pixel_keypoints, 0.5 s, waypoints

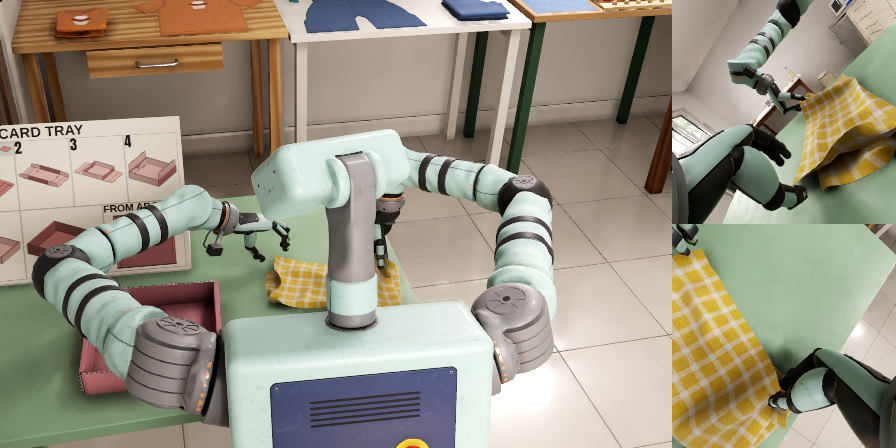R 87 79 1553, 2 98 -22, -9 22 97, 0, tips 13 33 105, 19 40 105, 2 39 106. L -126 54 1552, 29 70 66, -87 48 -13, 37, tips 12 -15 104, 18 -64 106, 3 -64 106. Base. Camera 972, 3 -82 -57

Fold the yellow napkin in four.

R541470500t501516494i498491497m502495497 L416484505426556506451535505i500499500
